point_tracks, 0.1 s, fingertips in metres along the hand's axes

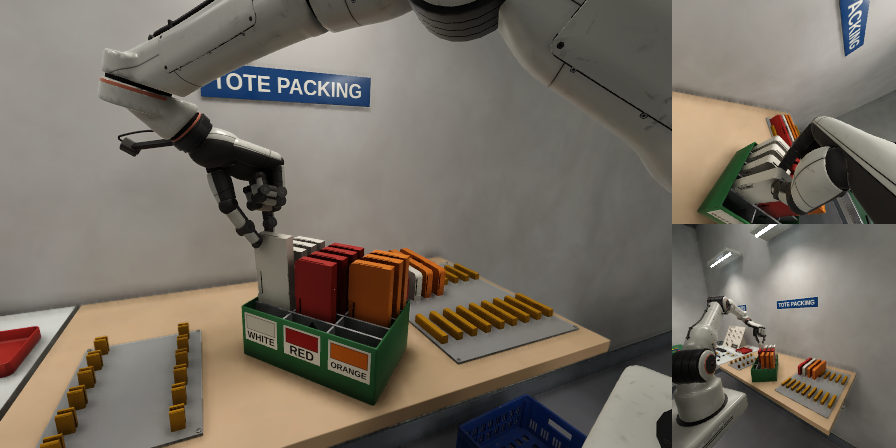R -136 17 609, 30 94 17, 52 -31 80, 4, tips 21 49 176, 23 84 178, 10 64 89, -14 61 80, -31 59 72. Base. Camera 395, 2 -97 -24
0: (238.2, 169.0, 0.589)
1: (256.3, 234.4, 0.599)
2: (265.3, 230.2, 0.618)
3 thumb: (0.021, 0.049, 0.176)
4 index: (0.023, 0.084, 0.178)
5 middle: (0.010, 0.064, 0.089)
6 ring: (-0.014, 0.061, 0.080)
7 little: (-0.031, 0.059, 0.072)
base: (0.000, 0.000, 0.000)

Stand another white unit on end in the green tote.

0: (238.7, 179.2, 0.593)
1: (257.5, 243.5, 0.606)
2: (265.0, 239.6, 0.622)
3 thumb: (0.025, 0.075, 0.167)
4 index: (0.027, 0.060, 0.168)
5 middle: (0.009, 0.064, 0.089)
6 ring: (-0.014, 0.060, 0.080)
